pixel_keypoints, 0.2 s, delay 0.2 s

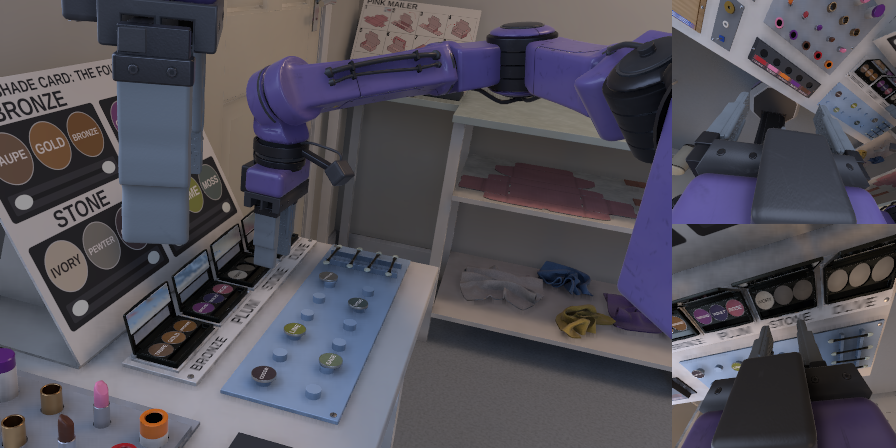R -84 36 872, -11 92 37, 33 -32 89, 36. L -88 -23 345, -10 92 37, -13 -38 92, 94. Base. Camera 409, 10 -92 -37

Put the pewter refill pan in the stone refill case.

R502426518483562518502542515 L337103500344387500320492500 B500500500
